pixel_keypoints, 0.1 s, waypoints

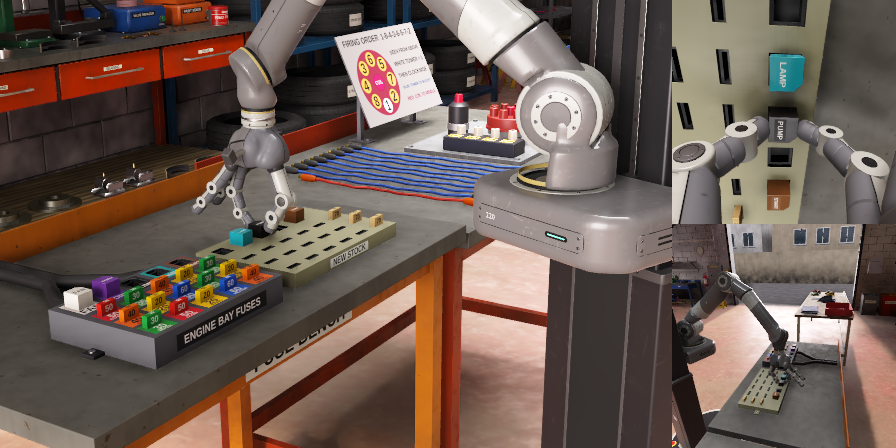R -140 -9 1872, -1 95 31, -84 -18 51, 24, tips 0 -26 176, 30 120 161, 0 22 178, -30 123 159. Base. Camera 563, -2 -96 -29

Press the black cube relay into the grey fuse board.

R422396500429494502416489498t500516493i500495504m500475488r500495504 B500500500
